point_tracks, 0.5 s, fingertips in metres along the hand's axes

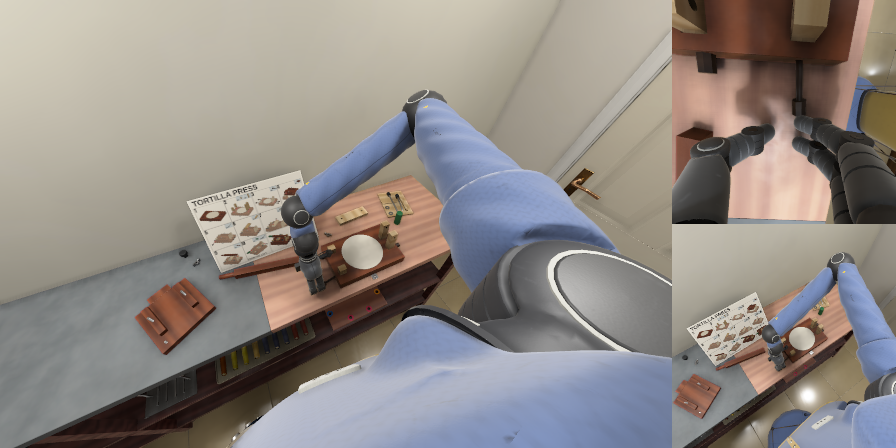R -88 221 858, 1 66 75, 42 68 -60, 23, tips 0 -23 176, 15 22 178, -15 22 178. Base. Head -30 49. Camera 1701, 0 -66 -76
0: (309.0, 264.4, 0.767)
1: (310.0, 276.1, 0.870)
2: (314.1, 285.5, 0.845)
3 thumb: (0.000, -0.023, 0.176)
4 index: (0.015, 0.022, 0.178)
5 middle: (-0.015, 0.022, 0.178)
base: (0.000, 0.000, 0.000)
head: (-0.520, 0.850)

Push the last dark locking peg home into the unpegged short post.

0: (313.7, 260.6, 0.776)
1: (314.6, 273.7, 0.876)
2: (317.6, 280.3, 0.858)
4 index: (0.015, 0.021, 0.178)
base: (0.000, 0.000, 0.001)
